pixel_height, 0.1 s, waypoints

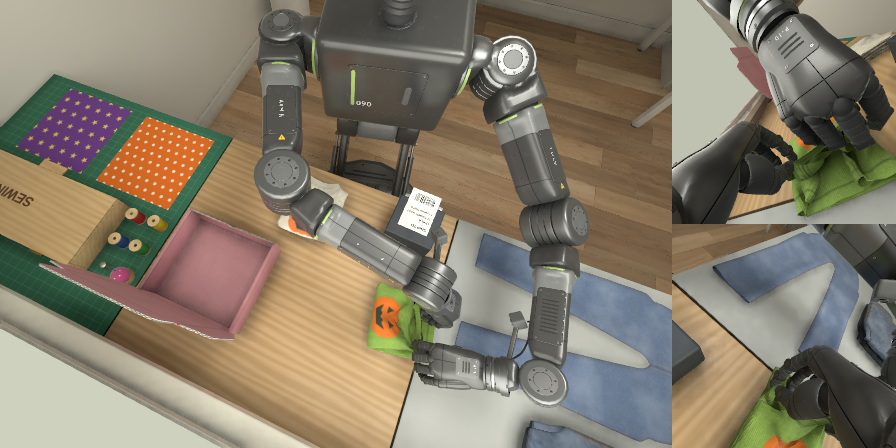R 198 723 94, -26 96 7, 92 27 -26, 0, tips 18 50 121, 29 56 125, 5 53 124, -12 49 121, -28 52 110. L 178 723 -17, -38 92 7, 91 38 -17, 0, tips 20 -50 121, 29 -60 127, 4 -49 124, -13 -48 122, -28 -49 110. Base. Camera 779, -1 93 37, 100 1 0

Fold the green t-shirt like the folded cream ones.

R428301038501501504500t502523487i490482492m500492496r500501500l500501500 L425353037501500504500t500476486i491524489m500506497r500499500l500499500 B500500500
